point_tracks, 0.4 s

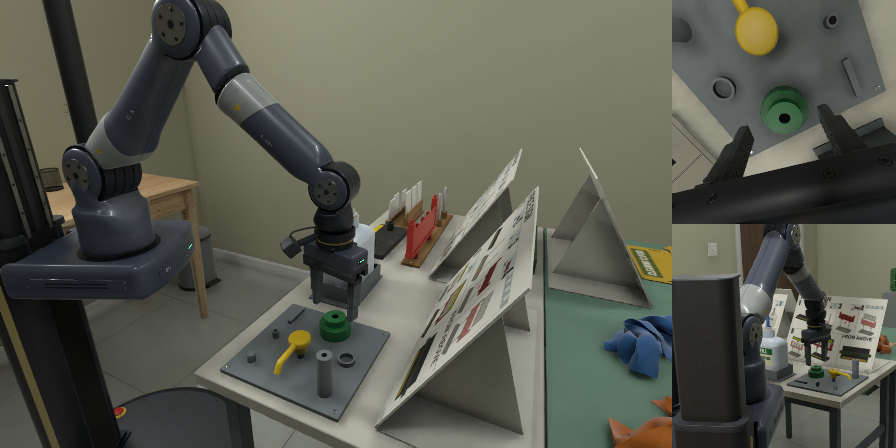R -2 147 683, 0 93 36, -76 -24 61, 72. Camera 450, 0 -93 -35
0: (333.8, 243.5, 0.639)
1: (353.6, 313.2, 0.655)
2: (315.4, 294.7, 0.711)

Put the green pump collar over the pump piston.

0: (333.9, 244.8, 0.641)
1: (354.3, 314.0, 0.657)
2: (315.6, 296.0, 0.711)
